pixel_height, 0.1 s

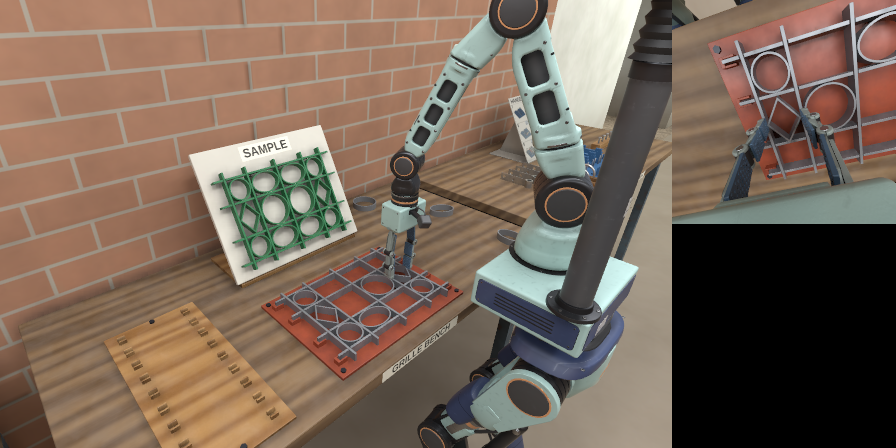R 163 600 887, 0 100 0, -75 1 -66, 57. Base. Camera 650, 0 48 88, 100 0 0

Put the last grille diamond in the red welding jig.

R398264050500500500516 B500500500
